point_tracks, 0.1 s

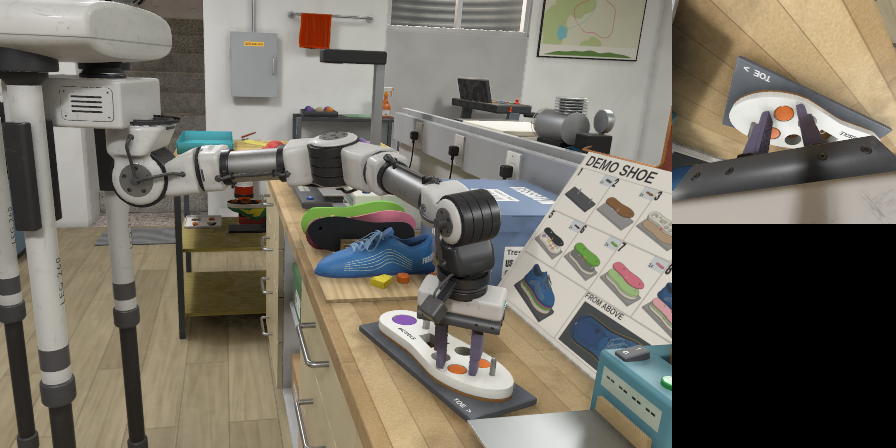R 173 195 807, 3 91 41, -92 -14 38, 34. Base. Camera 445, 4 -96 -27
0: (461.6, 287.5, 0.758)
1: (475.7, 365.0, 0.797)
2: (437.7, 356.1, 0.817)
base: (0.000, 0.000, 0.000)

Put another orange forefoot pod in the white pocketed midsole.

0: (461.8, 285.4, 0.757)
1: (476.0, 363.1, 0.796)
2: (437.9, 354.3, 0.817)
